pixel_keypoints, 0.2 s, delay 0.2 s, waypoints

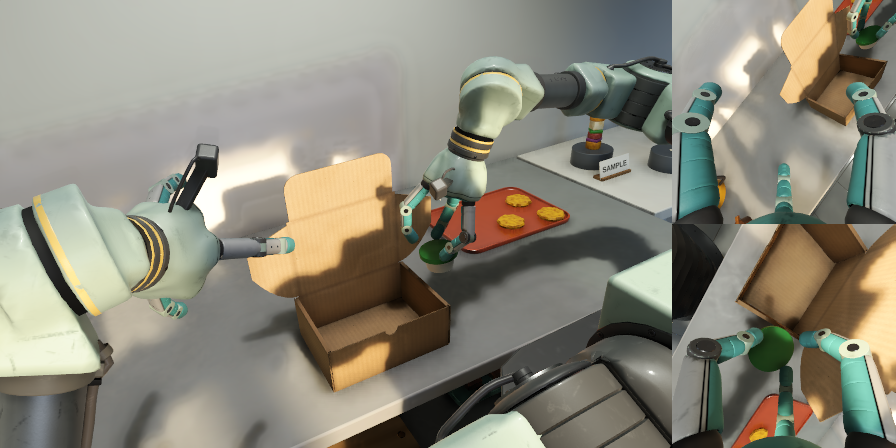R 151 25 753, -24 85 46, -47 -52 71, 51, tips 0 -35 146, 24 14 144, -30 21 146. L -136 24 523, 14 1 99, 99 -1 -14, 142, tips 0 82 147, 71 -41 147, -71 -41 147. Base. Camera 554, -10 -87 -48

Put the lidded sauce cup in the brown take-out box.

R580464507566581502539554476t500504499i501500500m504494499 L320541499447532499308532499 B500500500
